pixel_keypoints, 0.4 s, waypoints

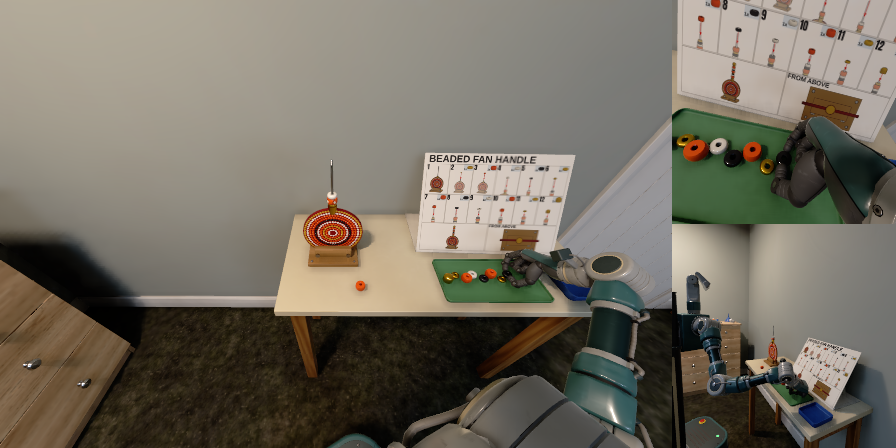R 488 149 657, -40 63 66, 18 -66 73, 11, tips 18 29 106, 18 65 109, 7 45 63, -10 43 56, -22 42 51. Base. Head -25 42. Camera 556, 0 -74 -67

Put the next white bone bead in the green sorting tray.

R708528470668573467663556480t499493500i499507499m500499506r500499504l500498504 B500500500 E501500
